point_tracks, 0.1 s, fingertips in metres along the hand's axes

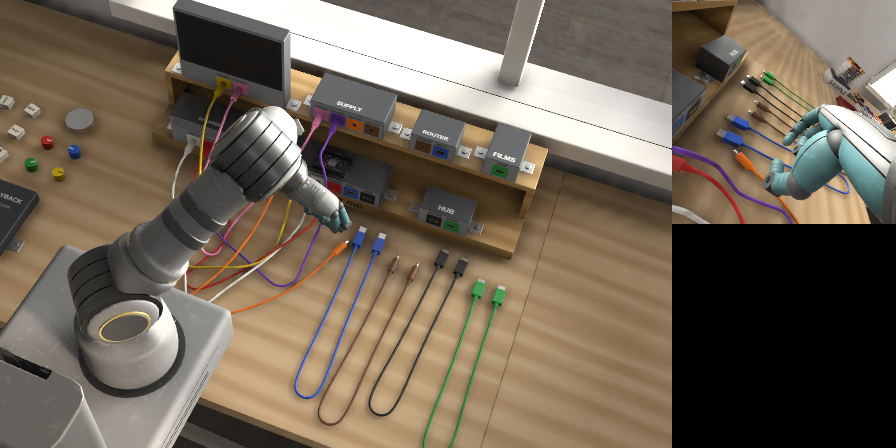R -14 -1 1558, 9 51 86, 81 47 -36, 11, tips 14 22 90, 14 57 92, 5 36 62. Base. Camera 2160, 4 -56 -83
0: (319.1, 182.8, 1.455)
1: (318.9, 217.8, 1.564)
2: (334.1, 226.8, 1.552)
3 thumb: (0.014, 0.022, 0.090)
4 index: (0.014, 0.057, 0.092)
5 middle: (0.005, 0.036, 0.062)
base: (0.000, 0.000, 0.000)

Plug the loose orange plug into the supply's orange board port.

0: (327.7, 202.1, 1.480)
1: (325.9, 235.5, 1.588)
2: (340.7, 244.9, 1.577)
5 middle: (0.005, 0.037, 0.061)
